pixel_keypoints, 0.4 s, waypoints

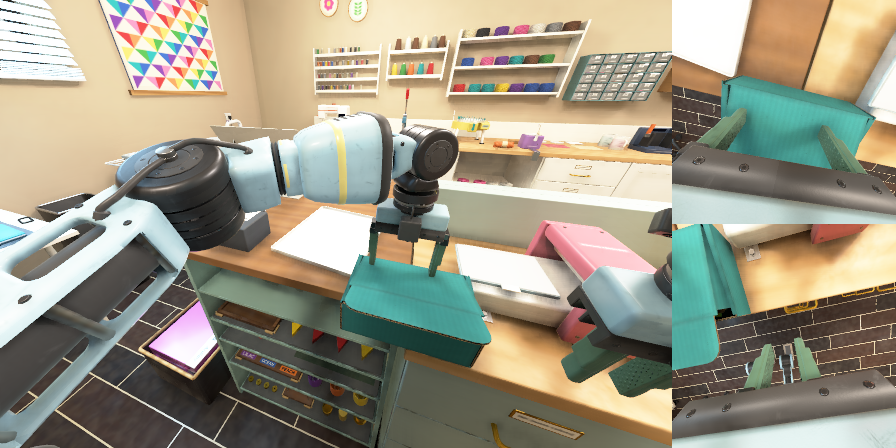R 265 149 223, 5 79 61, 95 15 -27, 30. L 126 75 431, -1 87 49, 95 15 -26, 100. Base. Head 18 30. Camera 1238, 0 -87 -50

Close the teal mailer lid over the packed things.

R870620509 L573483521595574518532555519
